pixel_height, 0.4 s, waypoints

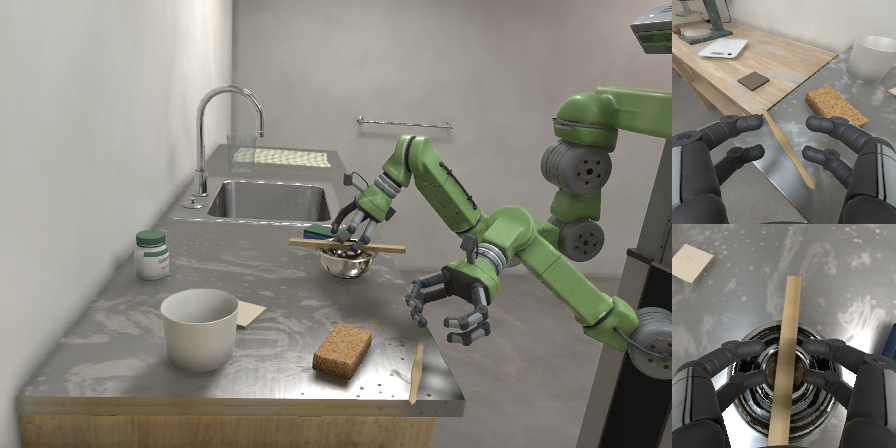R 37 380 1058, -57 82 -7, -13 0 99, 37, tips 18 -27 131, 18 26 131, -18 27 130, -18 -27 130. L 180 383 707, -63 47 -62, -70 0 71, 41, tips 18 29 131, 18 -28 131, -18 -28 131, -18 28 130. Camera 454, 2 30 95, 100 -8 0

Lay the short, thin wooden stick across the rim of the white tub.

R344223118500500500501t500501499i500501500m500500500r500500500 L415348044500500500501t500500500i500500500m500500500r500500500
